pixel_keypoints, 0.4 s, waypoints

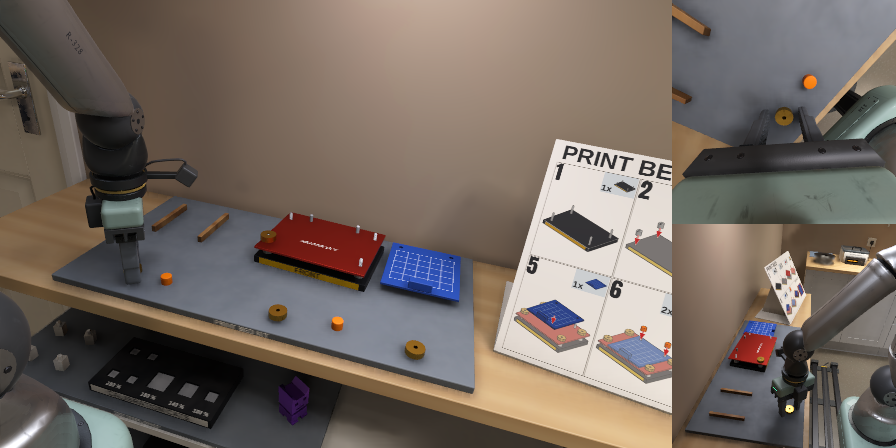R -304 63 650, -10 88 46, 38 46 -80, 41. Camera 1261, 9 -88 -46

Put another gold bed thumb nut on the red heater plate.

R286452498297555476297567525
